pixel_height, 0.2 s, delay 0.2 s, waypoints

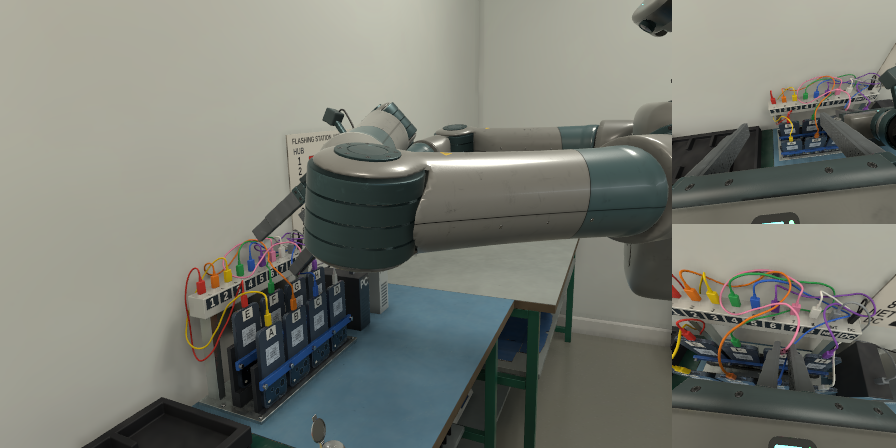R -103 329 1081, -61 71 35, 50 0 87, 14. L -101 181 867, -69 60 40, 50 0 87, 128. Base. Camera 566, -1 21 98, 100 5 0

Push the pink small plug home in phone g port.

R298262247487500477494 L285222386500500500500 B500500500
